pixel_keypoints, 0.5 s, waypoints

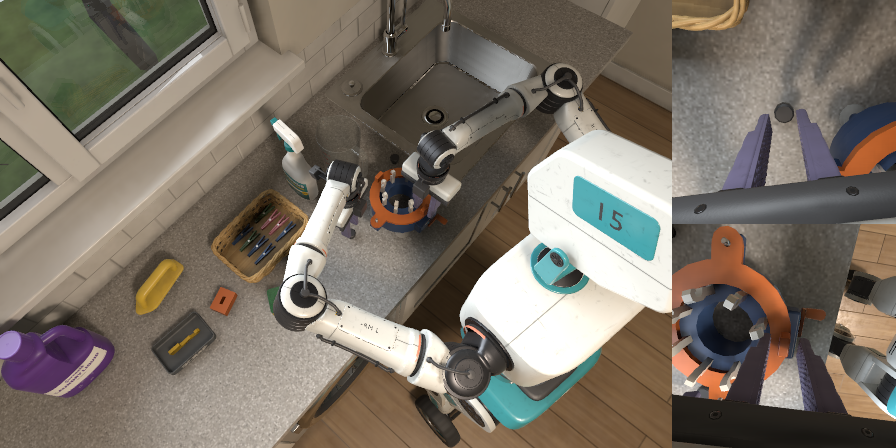R 221 -42 1210, 8 42 91, 74 59 -33, 31. L 36 7 1260, 8 42 91, 48 -81 34, 29. Base. Camera 1211, -8 -42 -91

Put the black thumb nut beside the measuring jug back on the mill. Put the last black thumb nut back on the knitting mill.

R588400469574433471594446473 L510471500 B500500500
